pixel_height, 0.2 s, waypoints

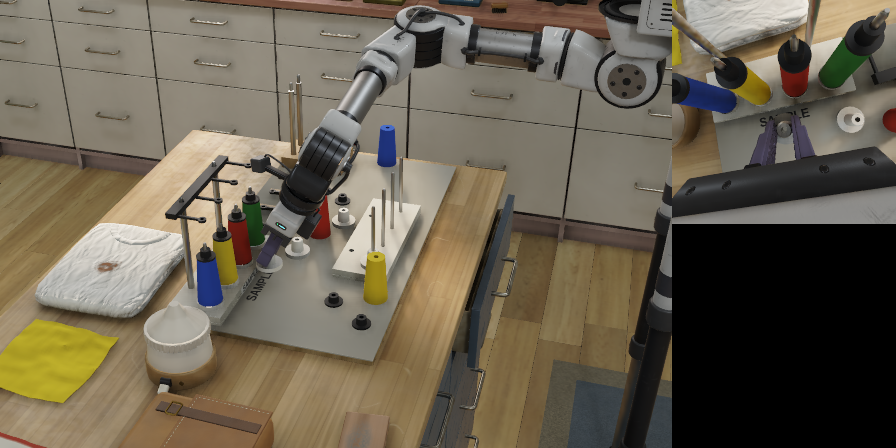R -121 823 1252, -43 89 15, 31 0 95, 21. Base. Camera 897, -1 52 85, 100 1 0

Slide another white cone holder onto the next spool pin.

R270224127500500500495 B500500500
